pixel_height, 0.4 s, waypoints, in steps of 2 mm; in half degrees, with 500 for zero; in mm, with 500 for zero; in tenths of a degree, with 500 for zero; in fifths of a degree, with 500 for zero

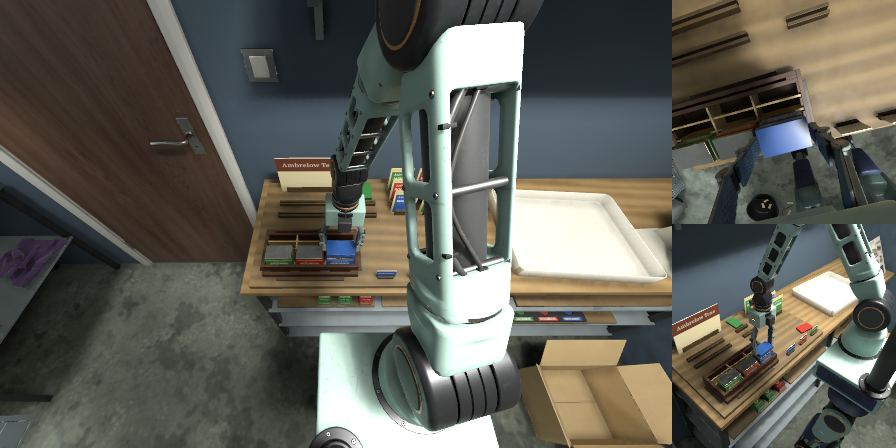R 15 650 381, -4 100 -6, 100 4 0, 82. Base. Head 0 55. Camera 1581, 0 82 57, 100 0 0

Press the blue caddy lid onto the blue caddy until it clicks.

R339245462502500500489 B500500500
